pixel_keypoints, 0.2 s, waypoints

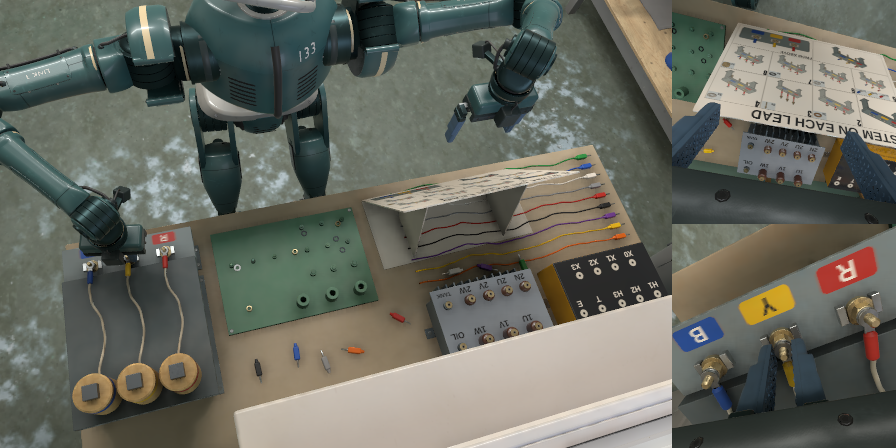R -437 67 1091, -11 37 92, 99 -4 14, 15. L 271 -177 986, -12 38 92, 96 -19 20, 110. Base. Camera 1987, 11 -38 -92

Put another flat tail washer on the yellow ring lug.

R275517501284547501299546500 L668300500 B500500500
